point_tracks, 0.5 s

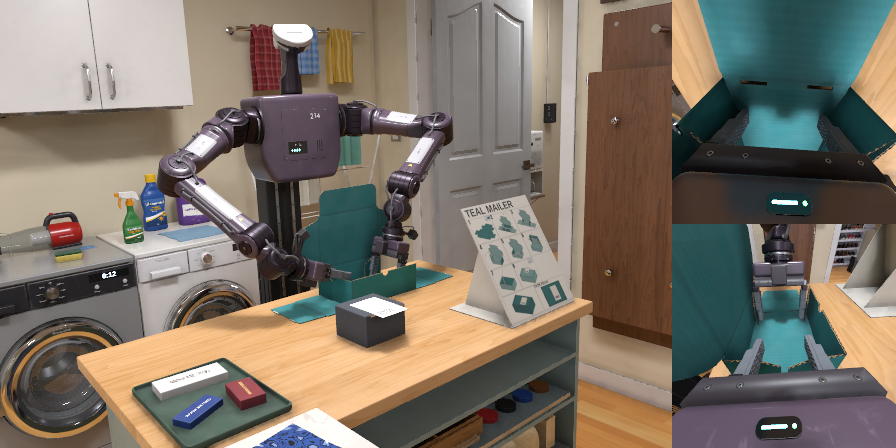R 9 136 1551, 79 18 59, 58 8 -81, 58. L 142 164 1658, -17 98 4, 58 13 -80, 99. Base. Camera 1366, -5 -98 -20
0: (302.0, 267.2, 1.481)
1: (330.1, 270.9, 1.582)
2: (346.9, 275.1, 1.520)
10: (391.0, 238.8, 1.654)
11: (397.3, 283.8, 1.611)
12: (370.8, 275.2, 1.706)
base: (0.000, 0.000, 0.000)

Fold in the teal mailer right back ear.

0: (301.5, 270.5, 1.484)
1: (329.6, 274.5, 1.586)
2: (346.3, 279.0, 1.523)
10: (391.7, 239.6, 1.652)
11: (398.0, 284.6, 1.608)
12: (371.4, 275.9, 1.704)
